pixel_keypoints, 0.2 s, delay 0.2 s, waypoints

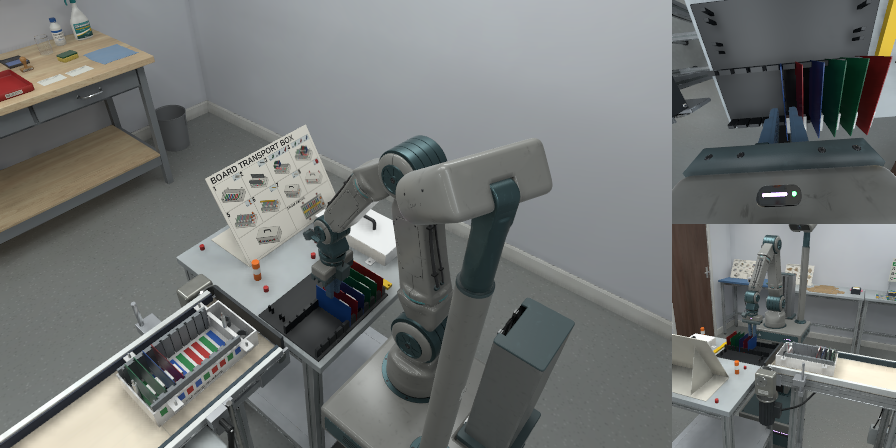R -8 176 1317, 1 76 65, 66 -49 57, 15. Base. Camera 1090, -1 -76 -65

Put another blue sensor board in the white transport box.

R496561516492614514500603514 B500500500
